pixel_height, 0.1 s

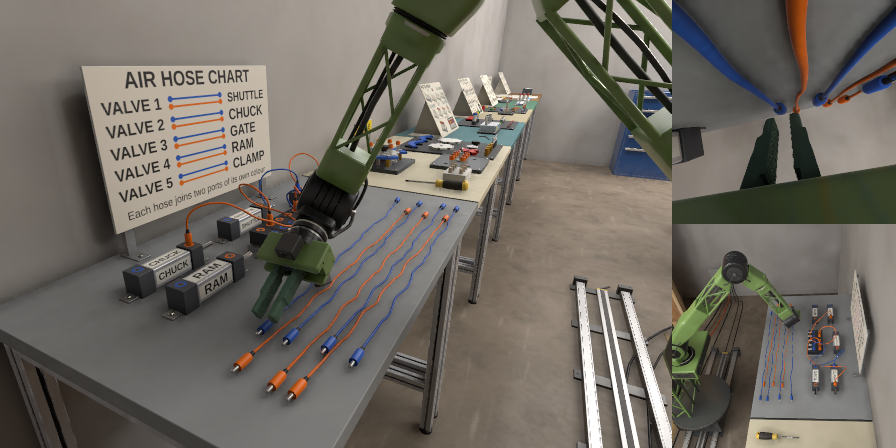R -103 349 490, -37 50 -78, 90 0 -43, 17. Base. Camera 371, 0 37 93, 100 -1 0

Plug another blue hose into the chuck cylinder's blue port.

R262323015 B500500500
